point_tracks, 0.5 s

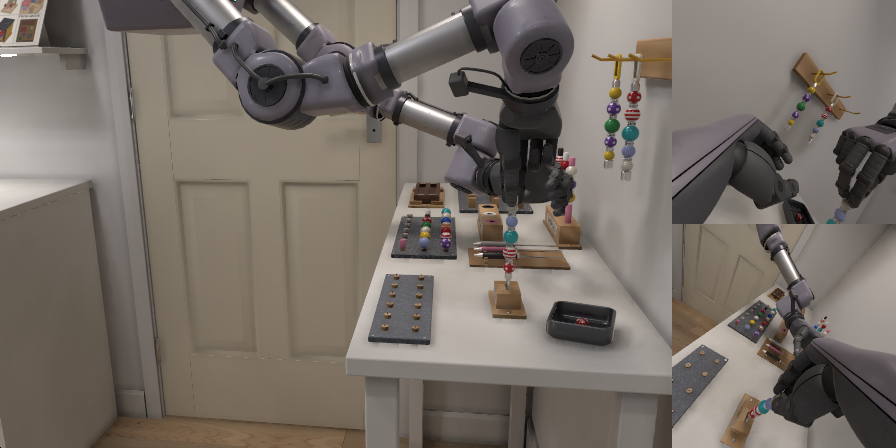R 234 -40 837, 2 97 25, 27 -25 93, 4, tips 15 36 124, 21 54 125, 5 56 125, -11 40 62, -27 38 56. L 302 -49 935, -16 44 -89, -92 25 29, 21, tips 15 -29 125, 22 -65 126, 5 -65 125, -12 -65 122, -32 -65 109. Base. Camera 338, -2 -97 -25
0: (514.6, 101.3, 0.807)
1: (510.4, 194.7, 0.826)
2: (510.5, 191.2, 0.848)
3: (0.015, 0.036, 0.124)
4: (0.021, 0.054, 0.125)
5: (0.005, 0.056, 0.125)
6: (-0.011, 0.040, 0.062)
7: (-0.027, 0.038, 0.056)
10: (528.8, 162.0, 1.041)
11: (523.9, 193.8, 0.941)
12: (551.7, 186.5, 0.929)
13: (0.015, -0.029, 0.125)
14: (0.022, -0.065, 0.126)
15: (0.005, -0.065, 0.125)
16: (-0.012, -0.065, 0.122)
17: (-0.032, -0.065, 0.109)
base: (0.000, 0.000, 0.000)

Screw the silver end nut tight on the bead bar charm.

0: (514.6, 101.4, 0.808)
1: (503.4, 193.3, 0.836)
2: (517.2, 192.3, 0.840)
3: (0.016, 0.047, 0.122)
4: (0.021, 0.048, 0.123)
5: (0.005, 0.051, 0.123)
6: (-0.011, 0.040, 0.058)
7: (-0.027, 0.039, 0.053)
10: (528.3, 162.3, 1.041)
11: (523.5, 194.0, 0.941)
12: (551.1, 186.8, 0.929)
13: (0.015, -0.030, 0.124)
14: (0.022, -0.065, 0.125)
16: (-0.013, -0.065, 0.122)
